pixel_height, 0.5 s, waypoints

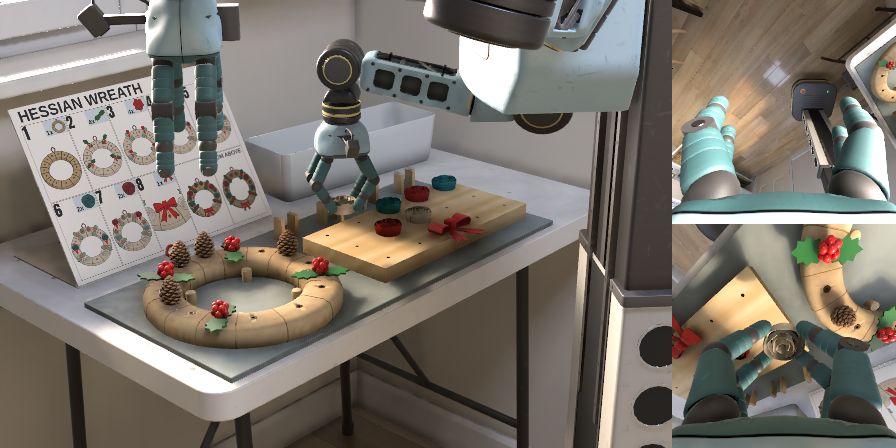R 2 630 1658, 0 100 1, -98 0 -21, 24, tips 20 -20 129, 19 20 130, -19 21 130, -19 -21 130. L -137 311 985, 0 100 0, -5 0 100, 112, tips 19 66 131, 19 -66 131, -19 -66 131, -19 66 131. Base. Camera 754, 0 37 93, 100 1 0

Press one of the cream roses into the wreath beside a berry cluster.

R319238119498500501485t499522490i500464479m500464480r500537479 L191138442500500500500 B500500500
